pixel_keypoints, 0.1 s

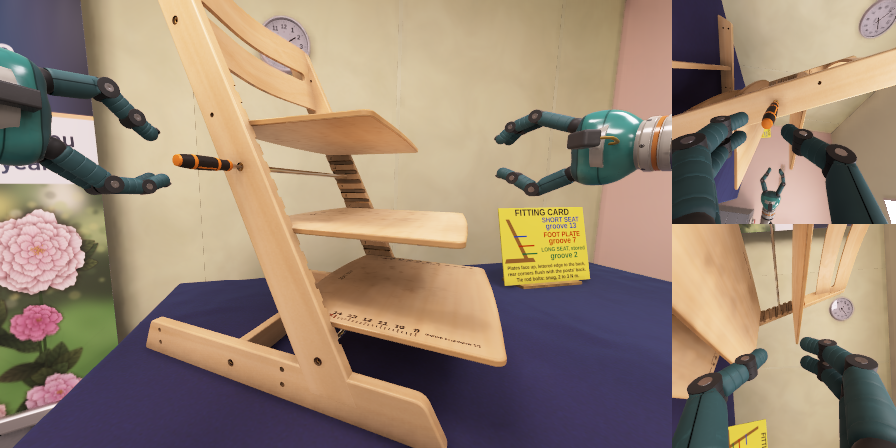R 275 -109 441, -51 -13 85, 1 -99 -14, 36, tips 0 -27 145, 12 26 147, -12 26 146. L -221 -101 320, 41 -7 91, -5 -100 -5, 37, tips 0 6 144, 12 -47 147, -12 -50 147. Base. Head -4 8. Camera 361, 0 -99 -13

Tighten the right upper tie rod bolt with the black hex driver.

R735356540643401532647345531t500500500i500501500m500500500 L150319501308329500312409501t500500500i500500500m500500500
